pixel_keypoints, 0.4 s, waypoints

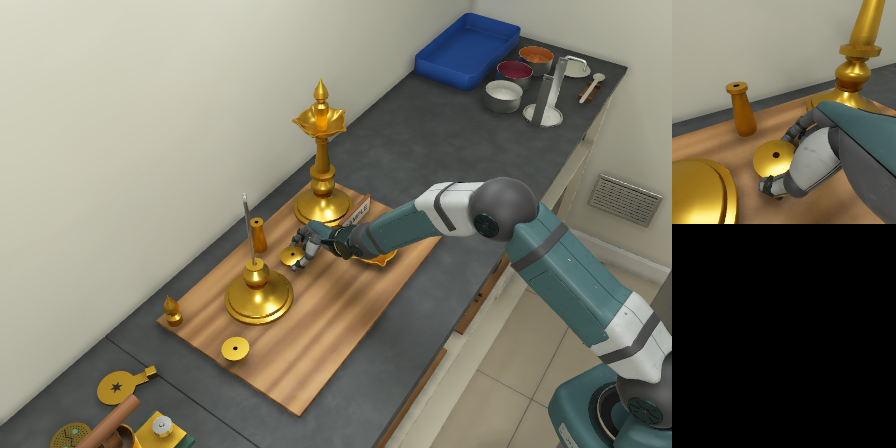R -95 70 1373, -65 59 48, -11 -70 71, 34, tips 15 12 124, 15 79 125, 6 43 71. Base. Camera 1045, 0 -71 -71

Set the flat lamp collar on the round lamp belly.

R489470459454528465453509458t502530494i503472493m500500496 B500500500
